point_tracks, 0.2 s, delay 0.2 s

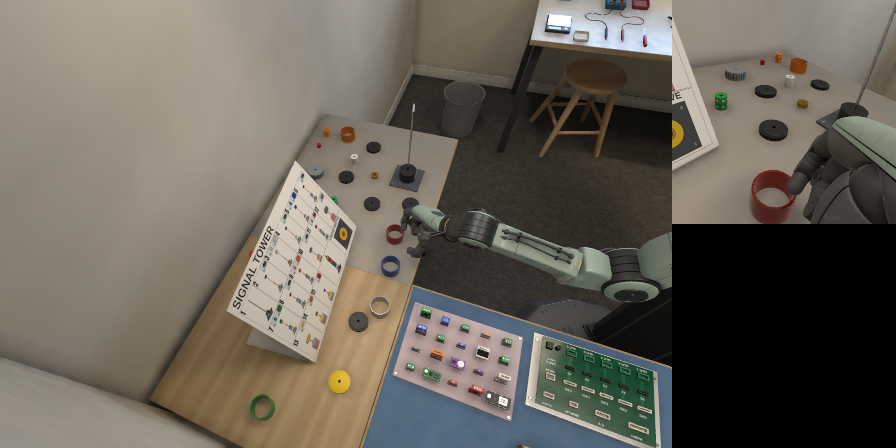R 198 44 1051, -34 58 74, -12 -81 58, 36, tips 20 18 136, 20 94 138, 8 53 90, -14 48 80. Base. Camera 960, -9 -56 -82
0: (427.6, 213.2, 0.962)
1: (407.7, 247.2, 1.035)
2: (403.1, 230.5, 1.067)
3: (0.020, 0.018, 0.136)
4: (0.020, 0.094, 0.138)
5: (0.008, 0.053, 0.090)
6: (-0.014, 0.048, 0.080)
base: (0.000, 0.000, 0.000)

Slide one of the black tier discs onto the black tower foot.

0: (440.7, 188.2, 0.996)
1: (417.9, 219.3, 1.077)
2: (417.9, 203.8, 1.108)
4: (0.021, 0.094, 0.138)
